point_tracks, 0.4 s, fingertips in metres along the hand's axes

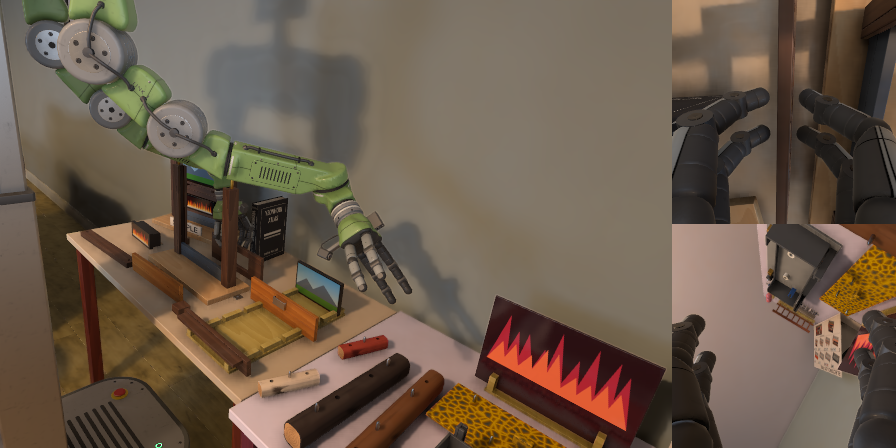R 89 111 770, 40 78 -48, 44 29 85, 126, tips 18 -74 147, 18 74 147, -18 74 147, -18 -74 147. L -304 67 1318, 14 96 25, -67 27 -69, 24, tips 18 20 147, 18 -20 147, -18 -20 146, -18 20 147. Base. Camera 627, 11 -93 -35
0: (356.1, 232.1, 0.827)
1: (369.7, 277.7, 0.708)
2: (397.5, 291.8, 0.832)
3 thumb: (0.018, -0.074, 0.147)
4 index: (0.018, 0.074, 0.147)
5 middle: (-0.018, 0.074, 0.147)
6 ring: (-0.018, -0.074, 0.147)
10: (227.5, 206.8, 1.288)
11: (229.3, 247.1, 1.303)
12: (241.3, 242.7, 1.333)
13 thumb: (0.018, 0.020, 0.147)
14 index: (0.018, -0.020, 0.147)
15 middle: (-0.018, -0.020, 0.146)
16 ring: (-0.018, 0.020, 0.147)
base: (0.000, 0.000, 0.000)

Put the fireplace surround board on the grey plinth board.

0: (356.0, 232.1, 0.827)
1: (369.6, 277.6, 0.708)
2: (397.5, 291.7, 0.832)
10: (227.5, 206.8, 1.288)
11: (231.5, 246.3, 1.308)
12: (239.1, 243.5, 1.327)
13 thumb: (0.018, 0.011, 0.147)
14 index: (0.018, -0.012, 0.147)
15 middle: (-0.018, -0.012, 0.146)
16 ring: (-0.018, 0.010, 0.147)
